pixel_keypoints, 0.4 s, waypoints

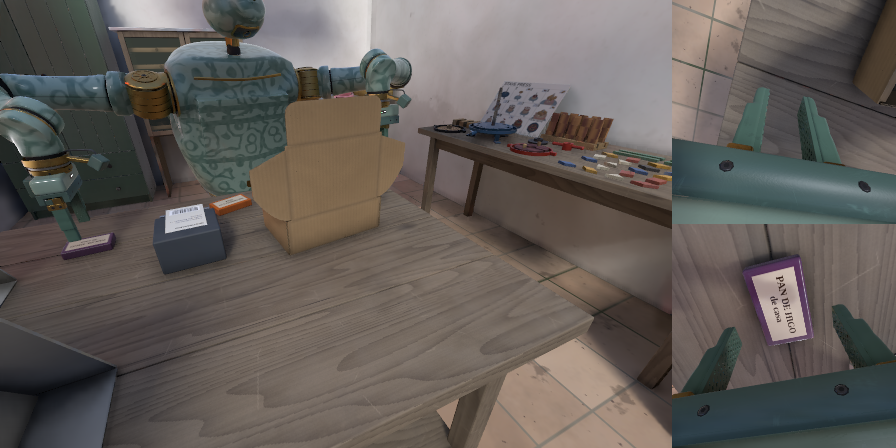R -550 3 643, 0 88 48, 45 43 -78, 84. L 118 -204 853, 6 91 41, -86 25 -44, 28. Base. Camera 365, -1 -88 -48

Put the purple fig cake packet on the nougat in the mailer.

R231450541258511531250541545 L540323500 B500500500
